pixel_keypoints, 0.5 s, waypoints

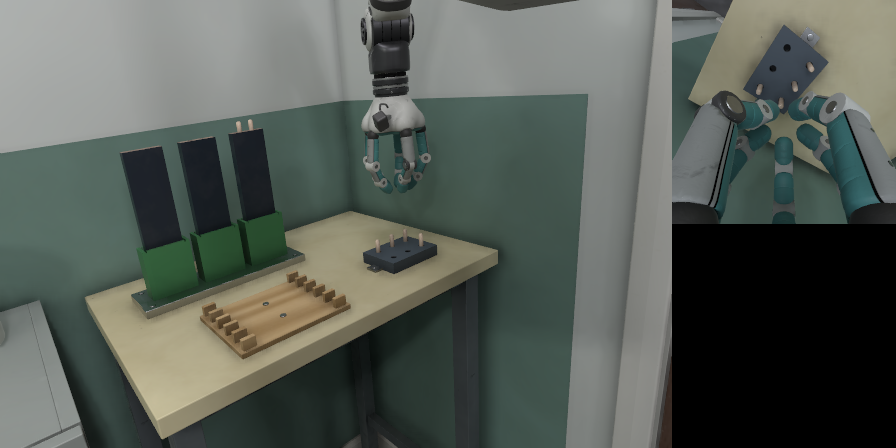R 106 -73 815, 10 95 30, -33 -26 91, 25, tips 0 -21 146, 20 -7 147, 12 16 147, -12 17 146, -19 -6 147. Base. Camera 337, -10 -95 -31

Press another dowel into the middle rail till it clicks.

R579391522588494525577486518t500500500i500500500m499500500r500500500l500500500 B500500500
